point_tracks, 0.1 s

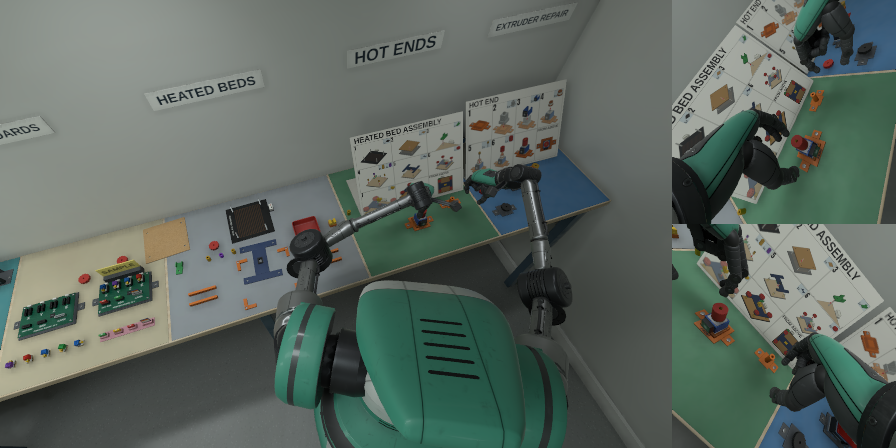R 472 -96 1174, 3 55 83, -54 -69 48, 25, tips 15 19 124, 15 74 125, 6 44 75, -10 40 67, -21 39 60. L 287 -53 1142, 4 53 85, -37 80 -48, 49, tips 15 -15 124, 24 -79 126, 6 -79 125, -10 -40 66, -21 -39 59. Base. Camera 1061, -3 -56 -83
0: (484.1, 171.3, 1.075)
1: (477.4, 199.3, 1.164)
2: (467.8, 190.8, 1.185)
3: (0.015, 0.019, 0.124)
4: (0.015, 0.074, 0.125)
5: (0.006, 0.044, 0.075)
6: (-0.010, 0.040, 0.067)
7: (-0.021, 0.039, 0.060)
10: (427.7, 184.7, 1.040)
11: (418.4, 215.3, 1.125)
12: (423.5, 199.2, 1.159)
13: (0.015, -0.015, 0.124)
14: (0.024, -0.079, 0.126)
15: (0.006, -0.079, 0.125)
16: (-0.010, -0.040, 0.066)
17: (-0.021, -0.039, 0.059)
base: (0.000, 0.000, 0.000)

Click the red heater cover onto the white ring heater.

0: (483.9, 171.2, 1.074)
1: (477.3, 199.3, 1.163)
2: (467.7, 190.8, 1.185)
3: (0.014, 0.019, 0.125)
10: (422.8, 188.7, 1.001)
11: (413.1, 220.6, 1.084)
12: (418.6, 203.8, 1.119)
13: (0.015, -0.014, 0.124)
14: (0.024, -0.080, 0.126)
15: (0.006, -0.080, 0.125)
